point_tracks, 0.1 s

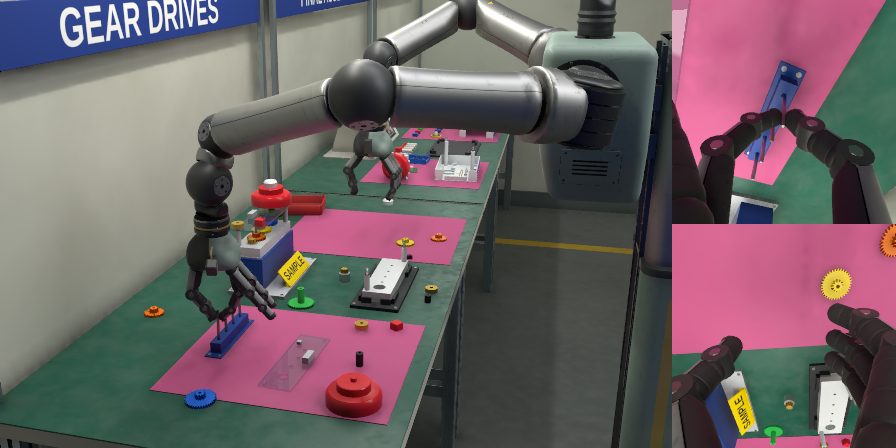R 87 -82 1832, 1 95 32, 96 8 -26, 71, tips 0 -46 145, 23 44 147, 0 44 147, -23 44 147. L -206 153 1338, 1 95 32, -100 2 -4, 0, tips 0 9 145, 23 -94 137, 0 -9 147, -23 -94 137. Base. Camera 642, -1 -95 -32
0: (371.8, 139.2, 1.793)
1: (353.1, 187.4, 1.844)
2: (390.6, 189.9, 1.820)
3: (0.000, -0.046, 0.145)
4: (0.023, 0.044, 0.147)
5: (0.000, 0.044, 0.147)
6: (-0.023, 0.044, 0.147)
10: (212.3, 246.0, 1.300)
11: (210.4, 310.9, 1.338)
12: (222.2, 310.7, 1.339)
13: (0.000, 0.009, 0.145)
14: (0.023, -0.094, 0.137)
15: (0.000, -0.009, 0.147)
16: (-0.023, -0.094, 0.137)
base: (0.000, 0.000, 0.000)

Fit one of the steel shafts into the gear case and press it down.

0: (371.9, 139.1, 1.793)
1: (353.0, 187.4, 1.844)
2: (390.7, 189.9, 1.820)
3: (0.000, -0.045, 0.145)
4: (0.023, 0.043, 0.147)
5: (0.000, 0.043, 0.147)
6: (-0.023, 0.043, 0.147)
10: (220.0, 231.3, 1.305)
11: (218.0, 296.4, 1.343)
12: (229.5, 296.1, 1.343)
13: (0.000, 0.003, 0.142)
14: (0.023, -0.092, 0.138)
15: (0.000, 0.001, 0.143)
16: (-0.023, -0.092, 0.138)
